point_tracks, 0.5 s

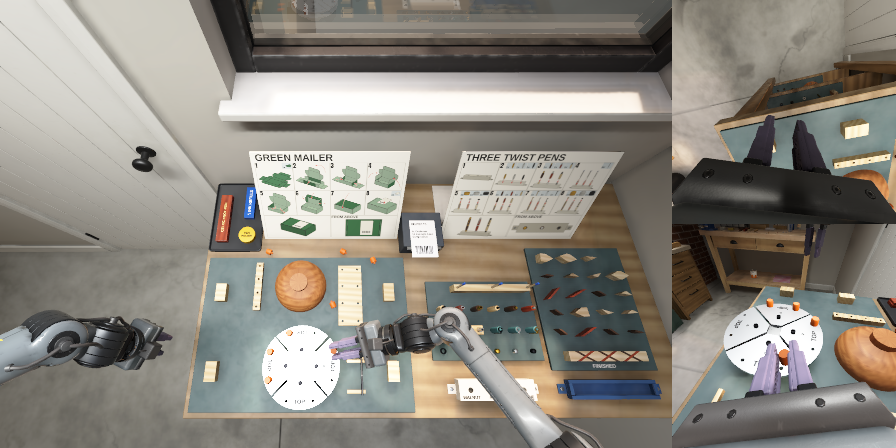R 1 315 779, -89 31 32, -27 -95 17, 16. L -431 294 768, 0 36 93, 40 -86 33, 27. Base. Head 0 69. Camera 1813, 0 -36 -93
0: (380.7, 340.6, 0.740)
1: (337.3, 356.8, 0.776)
2: (333.5, 342.3, 0.782)
10: (129.4, 342.6, 0.656)
11: (165.0, 333.5, 0.776)
12: (154.0, 352.1, 0.760)
base: (0.000, 0.000, 0.000)
head: (0.001, 1.200)

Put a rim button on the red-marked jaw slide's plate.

0: (378.7, 340.7, 0.769)
1: (334.8, 354.6, 0.796)
2: (333.2, 346.3, 0.803)
10: (129.3, 342.6, 0.656)
11: (165.0, 333.5, 0.775)
12: (153.9, 352.1, 0.760)
